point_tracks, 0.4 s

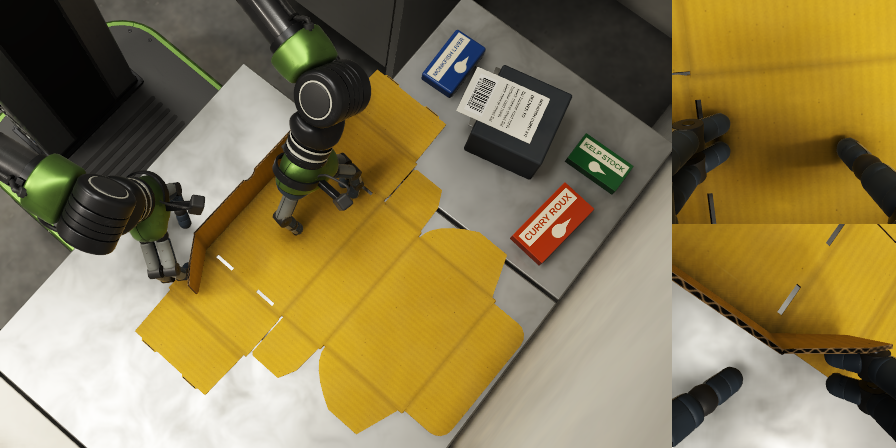R -217 32 1250, 28 47 83, -1 87 -49, 57, tips 0 -38 136, 12 36 138, -12 37 137. L -20 -26 1276, 17 41 89, -78 62 -13, 80, tips 0 49 146, 12 -48 147, -12 -48 146. Base. Camera 2030, 1 -25 -97
0: (143.5, 204.4, 1.150)
1: (185.2, 222.2, 1.269)
2: (180.1, 269.9, 1.232)
3: (0.000, -0.038, 0.136)
4: (0.012, 0.036, 0.138)
5: (-0.012, 0.037, 0.137)
10: (304.3, 166.2, 1.169)
11: (294.5, 226.1, 1.269)
12: (347.8, 184.0, 1.283)
13: (0.000, 0.049, 0.146)
14: (0.012, -0.048, 0.147)
15: (-0.012, -0.048, 0.146)
base: (0.000, 0.000, 0.000)

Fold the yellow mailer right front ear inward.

0: (178.5, 204.7, 1.150)
1: (210.5, 233.1, 1.263)
2: (218.2, 258.8, 1.238)
3: (0.000, -0.021, 0.129)
4: (0.012, 0.021, 0.131)
5: (-0.012, 0.021, 0.131)
10: (302.1, 169.2, 1.187)
11: (290.2, 229.0, 1.289)
12: (348.0, 183.0, 1.302)
13: (0.000, 0.058, 0.146)
15: (-0.012, -0.051, 0.148)
